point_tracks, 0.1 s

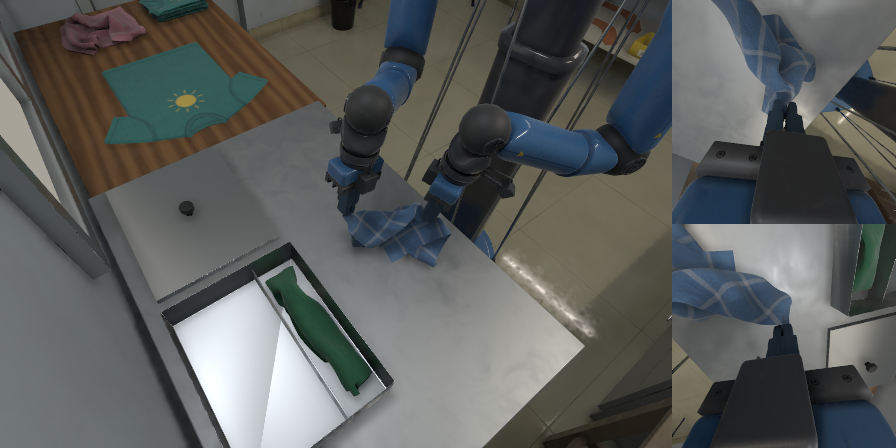R 21 -35 787, -14 66 74, -80 37 -48, 2. L 188 -23 781, -17 54 82, 53 -65 54, 8. Base. Camera 729, 2 -58 -81
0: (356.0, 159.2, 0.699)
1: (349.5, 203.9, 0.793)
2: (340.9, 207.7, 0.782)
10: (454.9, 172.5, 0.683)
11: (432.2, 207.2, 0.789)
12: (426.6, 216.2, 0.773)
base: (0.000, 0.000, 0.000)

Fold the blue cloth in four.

0: (352.6, 140.6, 0.671)
1: (343.5, 191.8, 0.760)
2: (335.1, 194.7, 0.749)
10: (458.1, 169.3, 0.637)
11: (430.8, 211.1, 0.736)
12: (425.7, 217.0, 0.724)
